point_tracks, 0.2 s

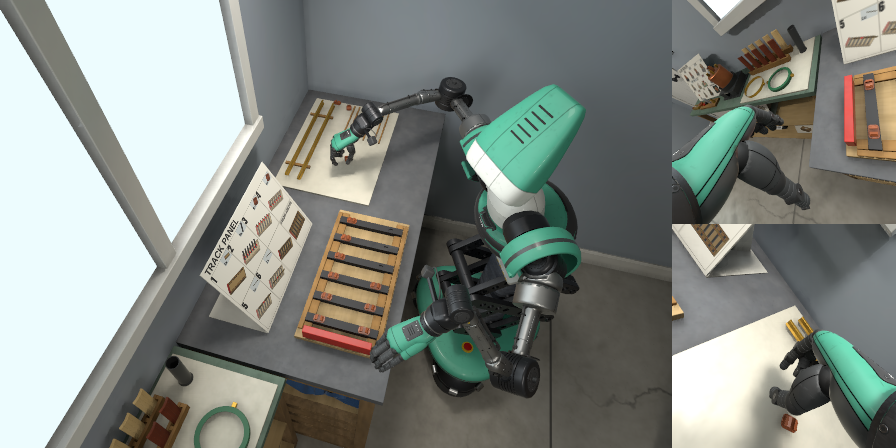R 21 -226 1635, 0 60 80, -99 12 -9, 16, tips 15 25 124, 15 69 125, 7 44 74, -10 40 66, -21 39 60. L 145 293 1057, -1 60 80, 95 -24 19, 96, tips 15 12 123, 21 -106 124, 4 -106 125, -13 -107 122, -28 -104 102. Base. Camera 2046, 0 -60 -80
0: (341.1, 136.4, 1.540)
1: (345.7, 160.6, 1.637)
2: (336.0, 161.7, 1.634)
3: (0.015, 0.025, 0.124)
4: (0.015, 0.069, 0.125)
5: (0.007, 0.044, 0.074)
6: (-0.010, 0.040, 0.066)
7: (-0.021, 0.039, 0.060)
10: (403.2, 325.7, 0.961)
11: (419.0, 339.7, 1.068)
12: (373.5, 353.8, 1.046)
13: (0.015, 0.012, 0.123)
14: (0.021, -0.106, 0.124)
15: (0.004, -0.106, 0.125)
16: (-0.013, -0.107, 0.122)
17: (-0.028, -0.104, 0.102)
base: (0.000, 0.000, 0.000)

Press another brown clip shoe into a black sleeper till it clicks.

0: (341.0, 136.4, 1.540)
1: (345.6, 160.7, 1.638)
2: (336.0, 161.7, 1.634)
3: (0.016, 0.025, 0.124)
4: (0.015, 0.068, 0.125)
5: (0.006, 0.044, 0.074)
7: (-0.021, 0.039, 0.059)
10: (403.0, 325.5, 0.961)
11: (418.9, 339.5, 1.068)
12: (373.4, 353.6, 1.046)
base: (-0.017, -0.037, 0.001)
